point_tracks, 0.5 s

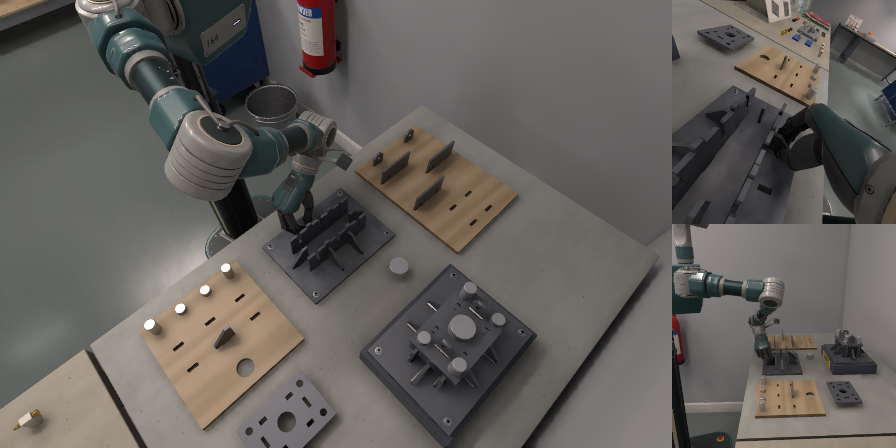R -77 10 894, 15 72 68, -71 56 -42, 0, tips 16 38 124, 24 54 125, 7 53 125, -11 42 56, -22 42 51. Base. Camera 1641, -2 -53 -84
0: (289.4, 186.6, 0.812)
1: (304.9, 224.7, 0.898)
2: (298.2, 229.6, 0.890)
3: (0.016, 0.038, 0.124)
4: (0.024, 0.054, 0.125)
5: (0.007, 0.053, 0.125)
6: (-0.011, 0.042, 0.056)
7: (-0.022, 0.042, 0.051)
base: (0.000, 0.000, 0.000)

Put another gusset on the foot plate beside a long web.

0: (288.9, 185.1, 0.808)
1: (305.0, 223.0, 0.895)
2: (297.1, 228.9, 0.884)
3: (0.016, 0.036, 0.124)
4: (0.024, 0.055, 0.125)
5: (0.007, 0.055, 0.125)
6: (-0.011, 0.043, 0.056)
